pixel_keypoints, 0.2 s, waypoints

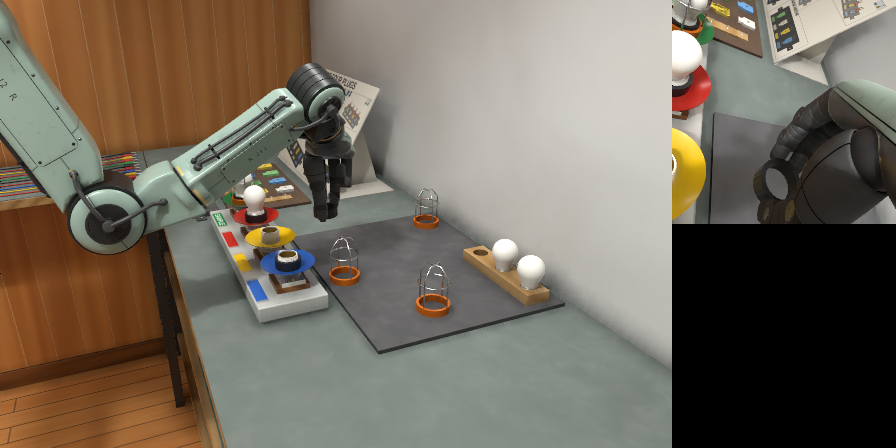R -20 -33 1061, 4 92 40, 16 -40 90, 36, tips 20 28 148, 30 84 150, 8 84 149, -14 51 67. Base. Camera 512, -3 -92 -39

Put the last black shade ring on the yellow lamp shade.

R463371488467474493466461483t501511498i499494499m500494498r500500500 B500500500
